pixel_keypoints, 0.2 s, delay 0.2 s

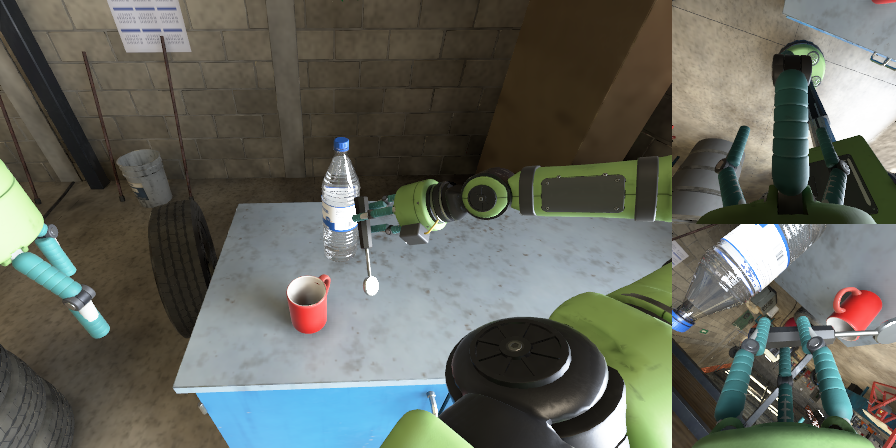R 61 -12 606, -68 14 72, 45 86 26, 37. L -260 87 285, 0 78 63, 68 -46 57, 102. Camera 586, 0 -78 -63

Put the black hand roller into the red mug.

R543474459477474423490502443 L125483501
